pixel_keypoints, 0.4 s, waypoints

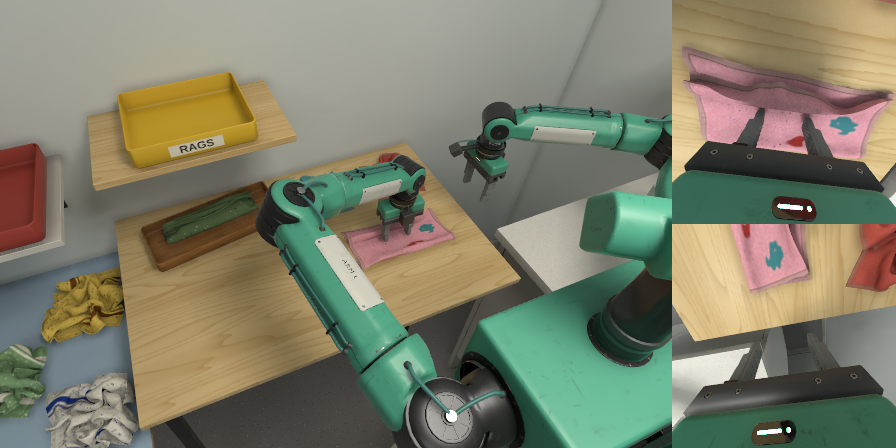R 369 -96 1168, -1 66 75, -39 -70 60, 68. L 162 24 1187, -1 68 74, 93 -26 25, 56. Base. Camera 921, 1 -67 -74

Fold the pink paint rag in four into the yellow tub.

L564469504572509504546521505 B500500500
